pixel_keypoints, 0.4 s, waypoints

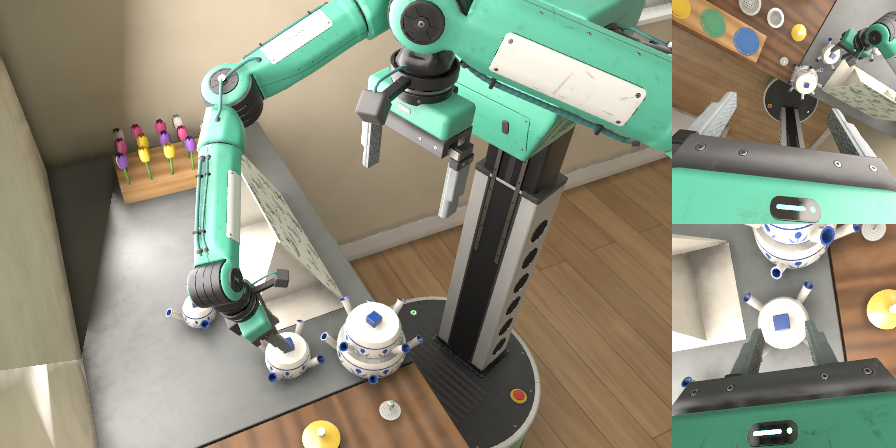R -112 207 1152, 42 52 75, 41 63 -66, 50. L 84 -51 701, -3 72 69, -68 -52 52, 110. Base. Camera 1862, 2 -73 -69

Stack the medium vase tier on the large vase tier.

R405624506432642506444683506 L584297501531393500614474500 B500500500
